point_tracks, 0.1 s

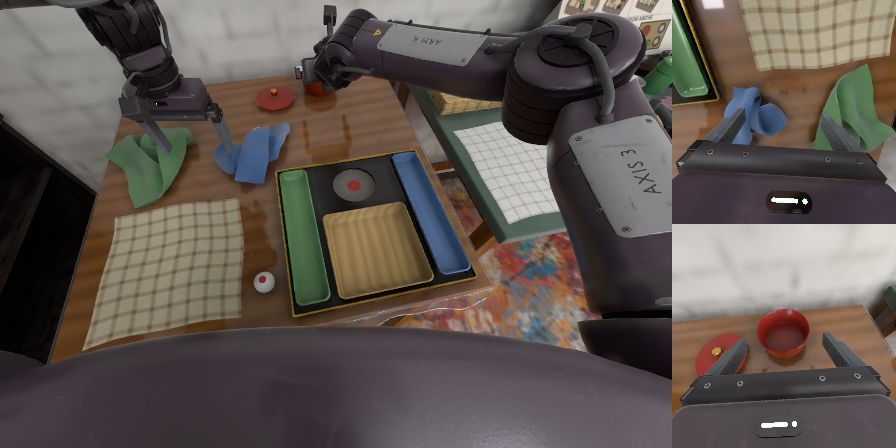R -34 -383 672, -17 -44 88, 98 -17 10, 110. L -266 -150 509, 0 50 87, -100 0 0, 110. Base. Head 0 60. Camera 1169, 0 -50 -87
0: (328.5, 67.3, 0.566)
1: (295.9, 74.1, 0.665)
2: (346.6, 68.1, 0.679)
10: (160.2, 84.6, 0.405)
11: (161.9, 144.3, 0.509)
12: (230.0, 144.3, 0.509)
base: (0.000, 0.000, 0.000)
head: (0.000, 1.046)

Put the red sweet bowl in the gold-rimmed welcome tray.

0: (328.1, 67.7, 0.571)
1: (295.8, 74.3, 0.670)
2: (346.1, 68.4, 0.683)
10: (160.2, 84.7, 0.404)
11: (161.9, 144.3, 0.508)
12: (230.0, 144.3, 0.509)
